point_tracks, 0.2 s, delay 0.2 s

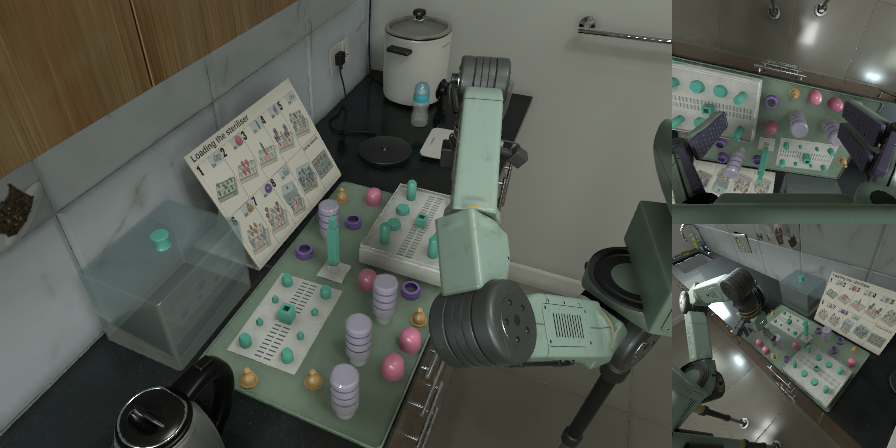R 219 -18 919, 2 77 64, -24 62 -75, 120. Base. Camera 1701, -2 -77 -64
0: (470.0, 153.8, 0.843)
1: (462.7, 189.5, 0.971)
2: (457.7, 238.4, 0.867)
base: (0.000, 0.000, 0.000)

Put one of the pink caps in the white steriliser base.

0: (469.9, 153.7, 0.843)
1: (462.6, 189.5, 0.972)
2: (457.6, 238.3, 0.867)
base: (0.022, -0.068, 0.000)
